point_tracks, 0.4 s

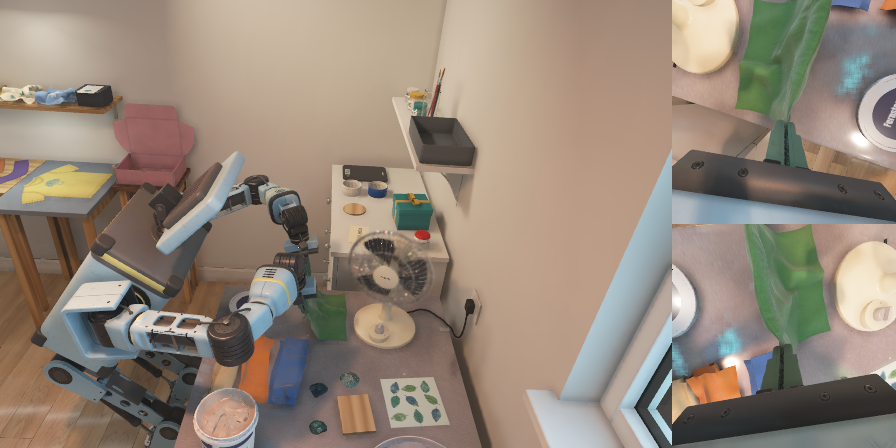R -97 266 1504, 18 72 67, 98 -15 -11, 3. L -101 167 1673, 18 92 36, -98 17 6, 3. Base. Camera 1129, 6 -85 -52
0: (295.0, 283.4, 1.424)
1: (300.5, 308.2, 1.506)
2: (307.5, 307.2, 1.503)
10: (299.2, 239.6, 1.630)
11: (303.1, 271.2, 1.674)
12: (309.4, 270.1, 1.673)
base: (0.000, 0.000, 0.000)

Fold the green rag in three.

0: (293.6, 267.2, 1.411)
1: (307.6, 292.4, 1.488)
2: (314.5, 290.2, 1.482)
10: (301.6, 224.8, 1.620)
11: (312.6, 256.1, 1.659)
12: (318.8, 254.0, 1.653)
